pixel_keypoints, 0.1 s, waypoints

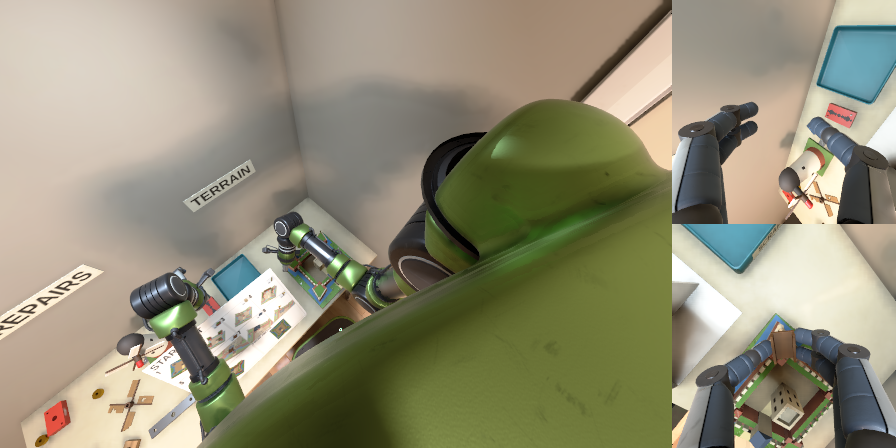R -207 141 918, -24 32 92, -3 -95 32, 22, tips 0 -20 144, 12 19 146, -12 19 147. L -453 181 696, -53 -9 84, 56 70 43, 58, tips 0 38 146, 12 -36 147, -12 -37 146. Base. Camera 1810, 0 -49 -87

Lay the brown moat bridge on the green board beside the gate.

R461545495458557498456548491t500507498i500493498m500493498 L347613513355603505342578521t500500500i500500500m500500500 B500501500
